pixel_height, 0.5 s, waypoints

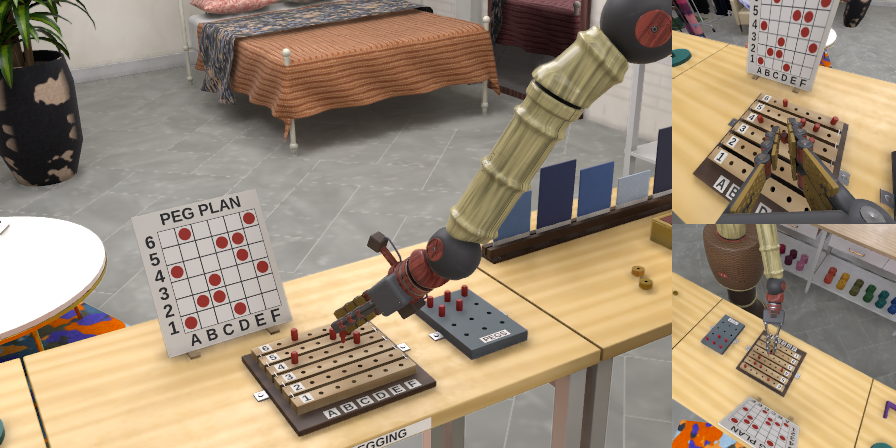R -25 745 1231, -62 66 43, 57 0 82, 11. Camera 851, -2 41 91, 100 5 0

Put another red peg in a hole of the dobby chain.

R336333088500499500489
